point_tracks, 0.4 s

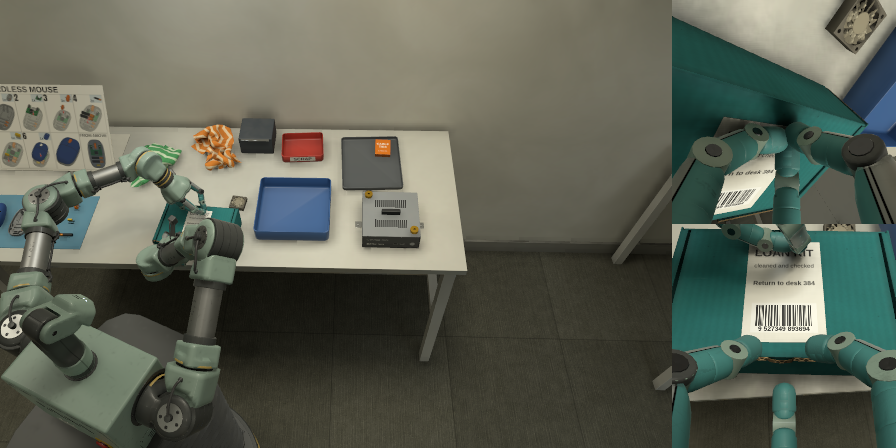R -442 56 1599, 7 -18 98, 84 55 4, 36, tips 0 -26 147, 23 13 147, -22 13 146. L -425 -45 1690, 51 55 66, 50 -82 29, 0, tips 0 9 146, 4 -3 144, -9 -2 147. Base. Camera 1413, -1 -60 -80
0: (171.4, 251.1, 1.481)
1: (178.3, 236.6, 1.598)
2: (194.2, 246.8, 1.600)
3: (0.000, -0.026, 0.147)
4: (0.023, 0.013, 0.147)
5: (-0.022, 0.013, 0.146)
10: (172.7, 186.1, 1.611)
11: (201.6, 206.1, 1.693)
12: (198.0, 211.3, 1.687)
13: (0.000, 0.009, 0.146)
14: (0.004, -0.003, 0.144)
15: (-0.009, -0.002, 0.147)
base: (0.000, 0.000, 0.000)

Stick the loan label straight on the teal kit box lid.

0: (171.2, 255.2, 1.481)
1: (177.8, 241.9, 1.598)
2: (193.9, 252.2, 1.600)
5: (-0.023, 0.014, 0.146)
10: (172.7, 186.5, 1.613)
11: (201.5, 206.6, 1.696)
12: (197.9, 211.7, 1.690)
13: (0.000, 0.006, 0.145)
14: (0.003, -0.001, 0.144)
15: (-0.006, 0.001, 0.145)
